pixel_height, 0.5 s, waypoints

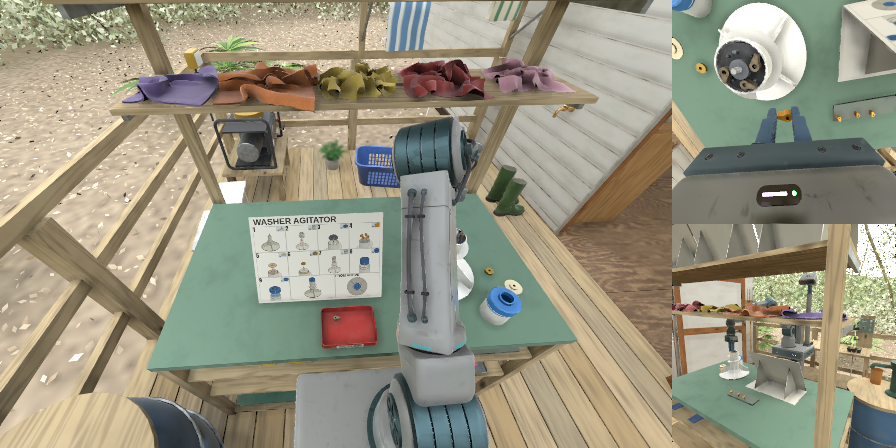R 325 582 615, 0 100 1, -100 0 2, 21. Base. Camera 825, 0 71 70, 100 0 0

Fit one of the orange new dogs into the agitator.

R462229259499521500479 B500500500
